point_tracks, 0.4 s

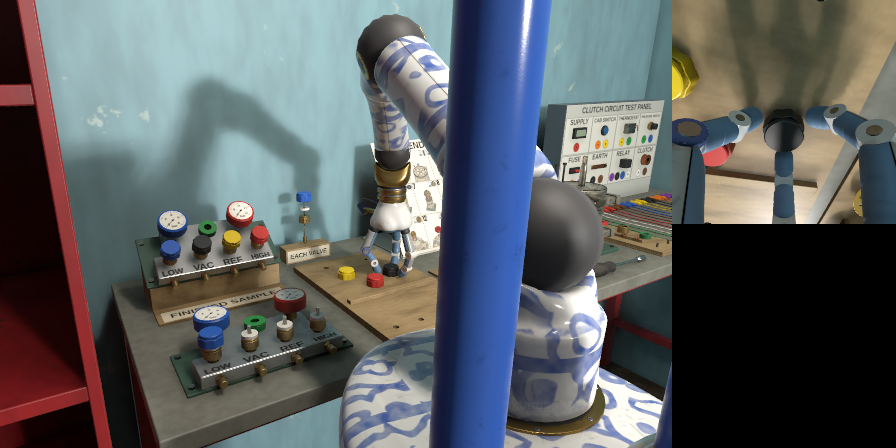R 120 93 1050, 2 96 28, 98 -7 18, 42, tips 0 -29 146, 25 15 146, -25 14 147. Base. Camera 407, -1 -96 -29
0: (390.8, 212.5, 1.016)
1: (376.2, 267.0, 1.044)
2: (403.8, 264.5, 1.055)
3: (0.000, -0.029, 0.146)
4: (0.025, 0.015, 0.146)
5: (-0.025, 0.014, 0.147)
base: (0.000, 0.000, 0.000)

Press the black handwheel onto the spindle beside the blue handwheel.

0: (390.7, 212.4, 1.016)
1: (381.5, 266.5, 1.046)
2: (398.5, 264.9, 1.053)
3: (0.000, -0.023, 0.146)
4: (0.020, 0.012, 0.146)
5: (-0.018, 0.010, 0.147)
